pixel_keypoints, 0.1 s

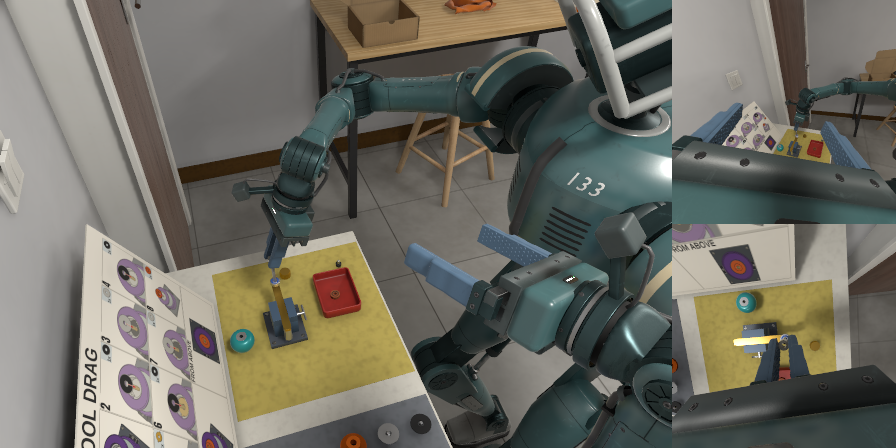R -113 60 972, -30 77 56, -40 -63 66, 13. L 117 23 521, -66 -42 62, 72 -14 67, 110. Base. Camera 841, -2 -72 -69

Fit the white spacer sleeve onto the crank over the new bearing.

R453472503439558504434544500 L736630500 B500500500
